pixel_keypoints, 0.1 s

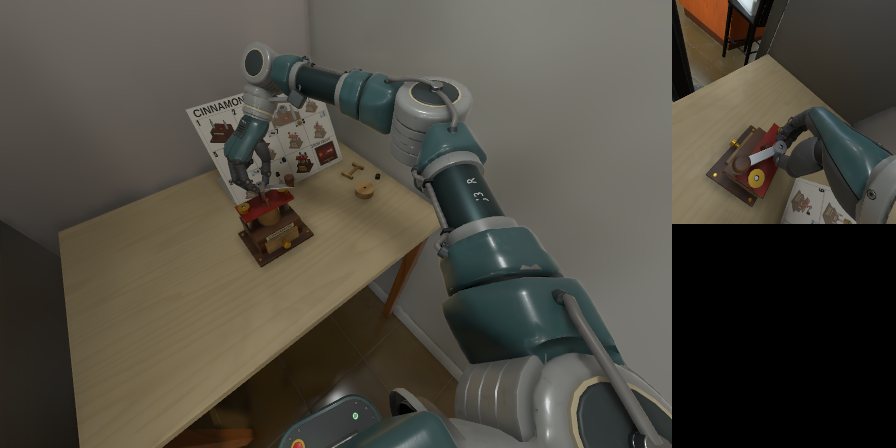R -172 -93 557, 9 67 73, -67 58 -45, 13, tips 15 34 124, 24 64 125, 6 61 125, -10 42 56, -22 42 51. Base. Camera 553, 0 -64 -77

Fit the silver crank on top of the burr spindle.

R404363500427434495421441505t502517494i498490497m500494498r500499501l500500500 B500500500
